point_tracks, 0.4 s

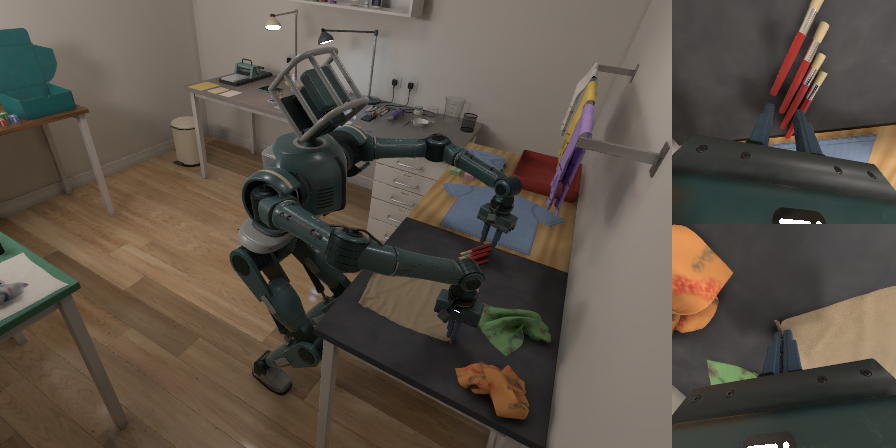R 311 292 1043, -1 82 57, -86 -30 41, 2. L 513 59 1310, -7 82 56, -62 -48 62, 28. Base. Camera 1592, 6 -82 -57
0: (459.8, 300.2, 0.975)
1: (455.3, 333.7, 1.039)
2: (447.2, 330.3, 1.048)
10: (498.3, 210.4, 1.242)
11: (481.4, 236.9, 1.325)
12: (493.8, 244.2, 1.295)
base: (0.000, 0.000, 0.000)

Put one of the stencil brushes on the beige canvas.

0: (459.9, 300.1, 0.975)
1: (454.9, 333.5, 1.039)
2: (447.6, 330.4, 1.047)
10: (501.3, 206.9, 1.305)
11: (485.6, 232.1, 1.389)
12: (496.2, 239.5, 1.355)
